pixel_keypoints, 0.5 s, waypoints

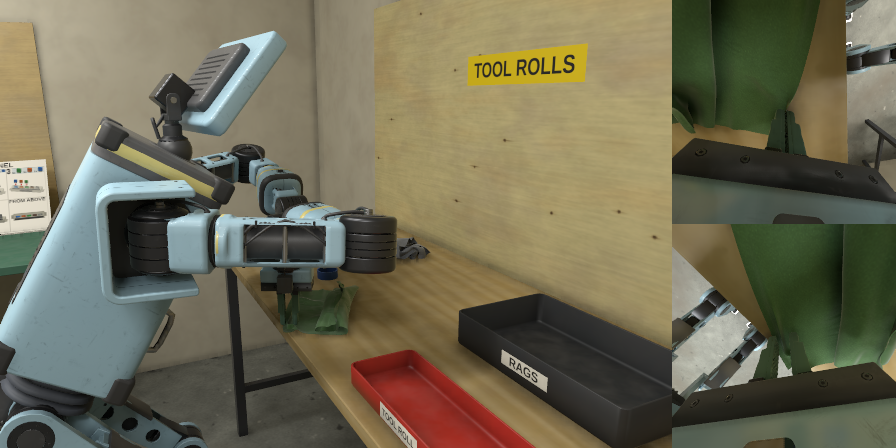R -104 211 1201, 2 97 25, 100 0 -7, 16. L -103 168 1367, 2 97 23, -100 0 9, 2. Base. Camera 501, -2 -97 -24

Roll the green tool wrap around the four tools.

R451564500448640500461640500 L457529500457597500462597500 B500500500
